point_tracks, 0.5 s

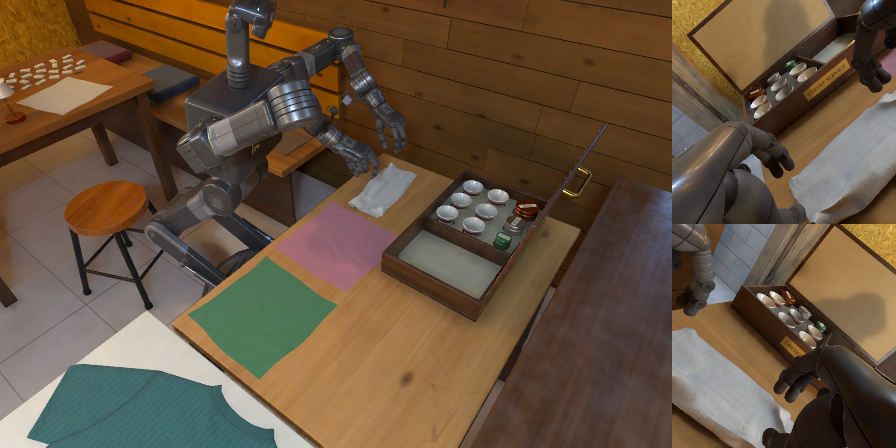R 86 -153 1376, 28 74 61, 89 4 -45, 35, tips 15 22 124, 24 72 125, 6 71 126, -10 40 66, -21 39 60. L 179 -250 1479, 16 86 49, -67 -27 69, 35, tips 15 -22 125, 24 -72 126, 7 -72 125, -10 -40 66, -21 -39 60. Base. Camera 899, -2 -75 -67
0: (353.5, 138.0, 1.304)
1: (355.2, 172.2, 1.389)
2: (372.0, 172.0, 1.364)
3: (0.015, 0.022, 0.124)
4: (0.024, 0.072, 0.125)
5: (0.006, 0.071, 0.126)
6: (-0.010, 0.040, 0.066)
7: (-0.021, 0.039, 0.060)
10: (386.4, 109.4, 1.421)
11: (384.0, 144.4, 1.498)
12: (396.8, 147.0, 1.460)
13: (0.015, -0.022, 0.125)
14: (0.024, -0.072, 0.126)
15: (0.007, -0.072, 0.125)
16: (-0.010, -0.040, 0.066)
17: (-0.021, -0.039, 0.060)
base: (0.000, 0.000, 0.000)

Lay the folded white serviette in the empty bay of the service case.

0: (354.3, 137.4, 1.304)
1: (353.8, 171.9, 1.391)
2: (374.0, 171.4, 1.363)
3: (0.015, 0.017, 0.124)
4: (0.024, 0.077, 0.125)
5: (0.006, 0.077, 0.126)
7: (-0.022, 0.039, 0.060)
10: (386.3, 108.6, 1.421)
11: (383.9, 143.7, 1.499)
12: (396.7, 146.2, 1.461)
14: (0.024, -0.071, 0.126)
15: (0.007, -0.072, 0.126)
